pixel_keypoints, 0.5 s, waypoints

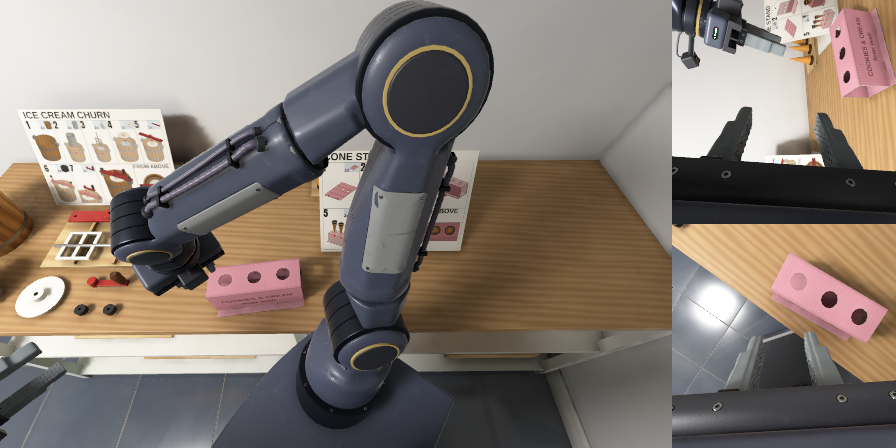R -249 90 538, -17 39 90, 75 -54 38, 38. L -416 197 425, 56 -52 65, -13 71 69, 59. Base. Head -55 55. Camera 1593, 0 -58 -82

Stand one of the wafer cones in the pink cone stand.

R387463718394497706421494667 L146724617264662571237610611 B500500500 E501500
